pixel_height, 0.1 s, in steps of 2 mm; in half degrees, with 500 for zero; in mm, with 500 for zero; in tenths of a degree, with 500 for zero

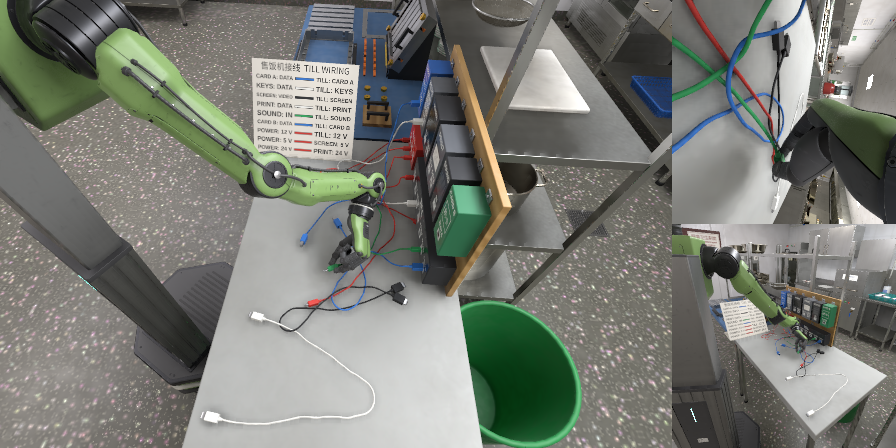R 17 760 447, -72 59 -37, 50 7 -86, 0, tips 15 36 124, 16 58 125, 7 44 65, -10 41 57. Base. Camera 1628, 2 79 61, 100 -2 0

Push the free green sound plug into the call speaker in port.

R335264435500500502499t501508498i502492497m500501498r500500500 B500500500
